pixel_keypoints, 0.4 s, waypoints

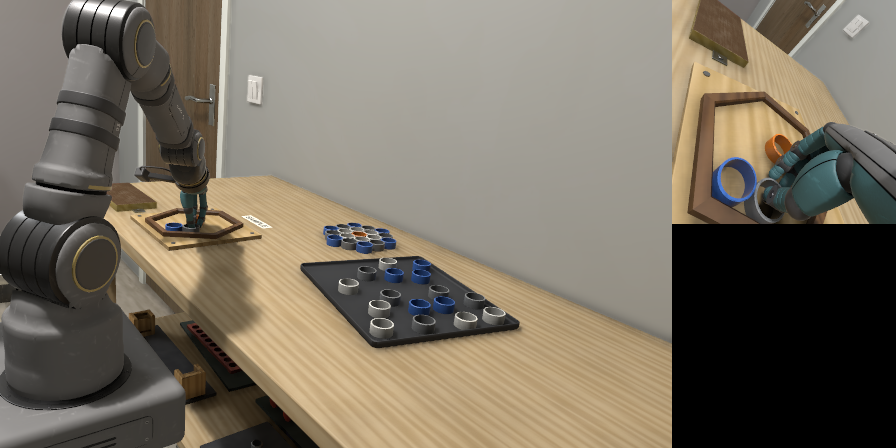R -291 -1 1131, -11 92 37, 9 -36 93, 7, tips 12 30 104, 18 49 105, 3 49 105. Base. Camera 374, 10 -95 -28

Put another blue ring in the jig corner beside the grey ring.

R364397491360486488366478494t500499501i500501500m500501500 B500500500
